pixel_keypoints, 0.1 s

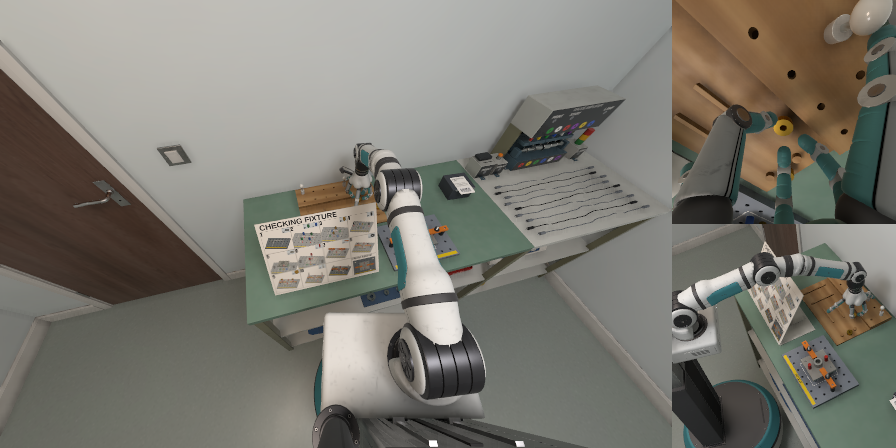R 112 -141 1104, 0 59 81, 99 -8 6, 37, tips 0 -27 147, 113 -37 129, 15 21 146, -16 22 146, -113 -37 129. Base. Camera 861, 0 -59 -81

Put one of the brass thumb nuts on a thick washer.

R524432507515459506528457507t500500499i500500500m500500500r500500500l501500500
